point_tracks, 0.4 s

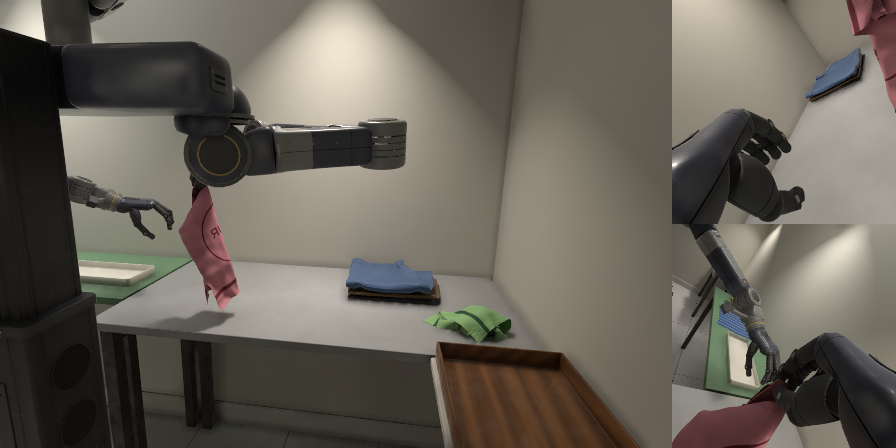R -352 -102 972, -44 79 42, -74 -59 33, 0, tips 16 48 121, 21 60 125, 4 57 124, -12 54 122, -27 56 109. L -543 19 1155, 41 83 37, -82 52 -25, 41, tips 15 -19 124, 21 -75 126, 4 -75 125, -13 -75 122, -28 -77 110. Base. Camera 1259, 2 -98 -21
0: (213.7, 143.0, 0.922)
1: (201.9, 185.8, 0.969)
2: (197.1, 181.5, 0.976)
3: (0.016, 0.048, 0.121)
4: (0.021, 0.060, 0.125)
5: (0.004, 0.057, 0.124)
6: (-0.012, 0.054, 0.122)
7: (-0.027, 0.056, 0.109)
10: (135.3, 195.9, 1.110)
11: (149.7, 234.5, 1.147)
12: (168.2, 224.2, 1.163)
13: (0.015, -0.019, 0.124)
14: (0.021, -0.075, 0.126)
15: (0.004, -0.075, 0.125)
16: (-0.013, -0.075, 0.122)
17: (-0.028, -0.077, 0.110)
base: (0.000, 0.000, 0.000)

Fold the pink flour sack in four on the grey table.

0: (213.7, 143.0, 0.922)
1: (201.9, 185.8, 0.969)
2: (197.2, 181.5, 0.976)
3: (0.019, 0.072, 0.106)
4: (0.020, 0.041, 0.117)
5: (0.005, 0.050, 0.120)
6: (-0.012, 0.055, 0.122)
10: (135.2, 195.9, 1.110)
11: (149.6, 234.5, 1.147)
12: (168.3, 224.1, 1.163)
14: (0.021, -0.074, 0.126)
15: (0.004, -0.074, 0.125)
16: (-0.013, -0.074, 0.122)
